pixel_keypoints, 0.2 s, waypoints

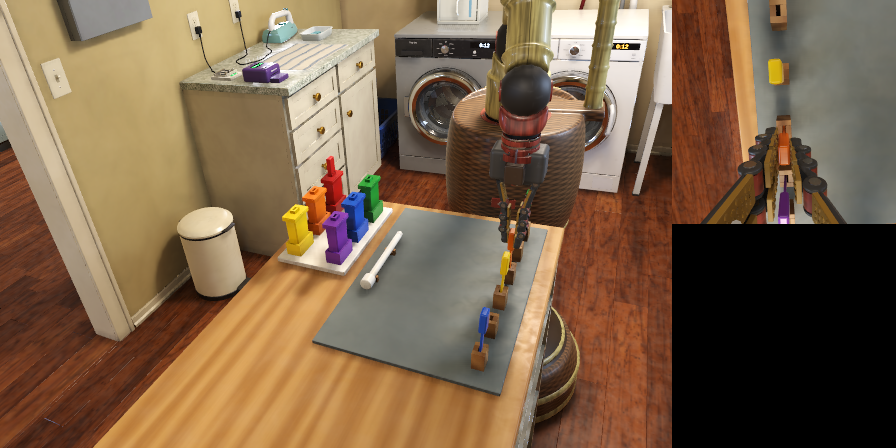R 335 17 1025, 10 84 53, -89 -16 42, 11. Base. Camera 708, -10 -84 -53

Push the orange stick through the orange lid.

R680414489681501492670498487 B500500500
